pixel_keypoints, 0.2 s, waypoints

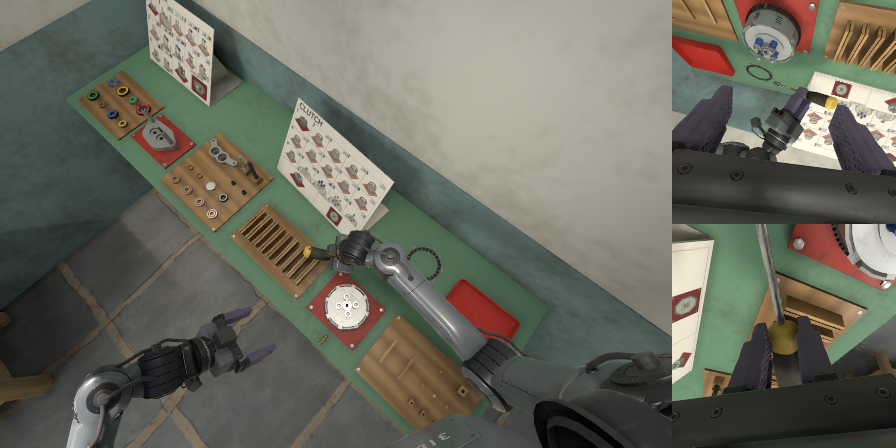R -5 99 904, -27 20 94, -17 95 -25, 27. L -180 245 696, 60 -6 80, -61 -67 41, 93. Base. Head -23 69. Camera 1788, 0 -36 -93

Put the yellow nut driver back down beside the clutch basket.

R518542541512549535509558541 L381704511418643507439710517 B500500500 E502500
